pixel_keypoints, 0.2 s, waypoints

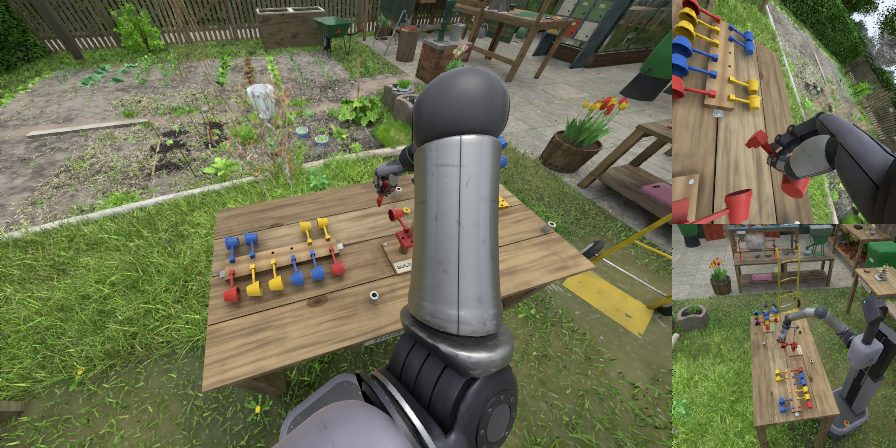R 140 -93 658, 3 68 74, -87 -35 36, 1, tips 13 31 104, 21 45 105, 5 45 105, -8 36 47. Base. Head -33 50. Camera 645, 0 -64 -77

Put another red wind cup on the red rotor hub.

R584405499577460502573457500t502515494i498492497m500493497r500500500 B500500500 E501500
